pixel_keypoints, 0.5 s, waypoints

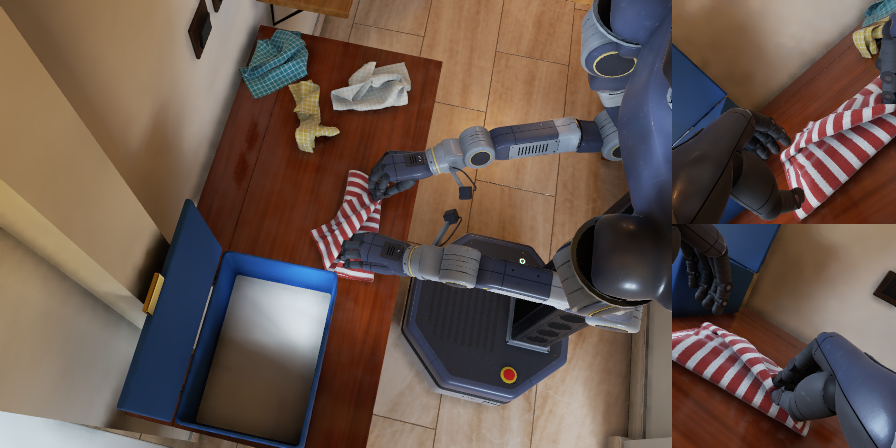R 92 -65 1313, -52 51 69, -85 -20 -49, 0, tips 14 39 124, 21 50 126, 3 49 125, -13 47 121, -28 49 110. L 60 64 1234, -33 24 91, 88 43 20, 52, tips 14 -13 124, 23 -81 127, 4 -79 125, -12 -79 122, -27 -79 110. Base. Camera 1233, 2 -37 -93

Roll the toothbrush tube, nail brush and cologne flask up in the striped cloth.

Rt505531485i498481491m501491495r500500500l500500500 L531514487533549485505530496t501499500i498502498m500499500r500500500l500497500 B500500500
